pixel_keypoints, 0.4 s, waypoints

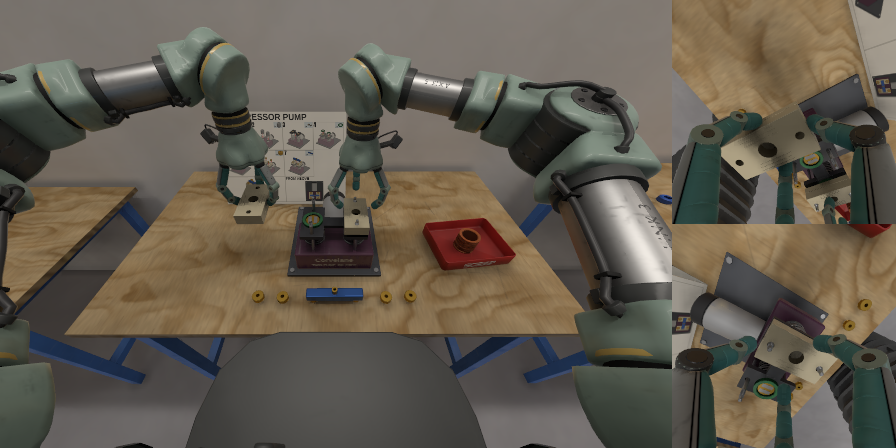R 50 -64 532, 0 70 71, -1 71 -70, 73, tips 0 -43 146, 39 23 146, -40 23 146. L -178 -65 506, 0 70 71, -1 -71 70, 58, tips 0 37 145, 33 -17 146, -33 -17 146. Base. Head 0 45. Camera 530, 0 -70 -71

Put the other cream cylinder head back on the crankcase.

R559430306544480355551535322t500497501i501500500m500500500 L444375517455439503451464525t500490497i476508492m524507492 B500500500 E501499
